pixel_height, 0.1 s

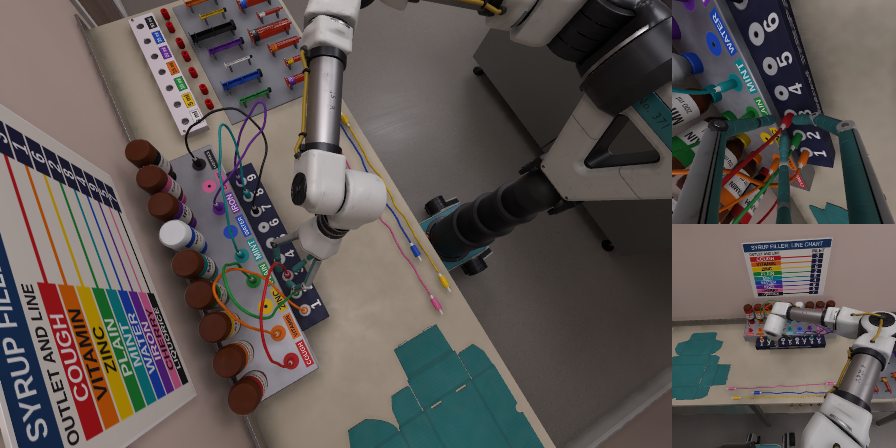R -59 708 78, -42 85 -32, 86 26 -43, 29, tips 0 -21 200, 18 11 199, -19 11 200. Base. Camera 784, 6 96 26, 100 -7 0

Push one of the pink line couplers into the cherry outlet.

R289270081500500500499t500500500i500500500m500500500 B500500500
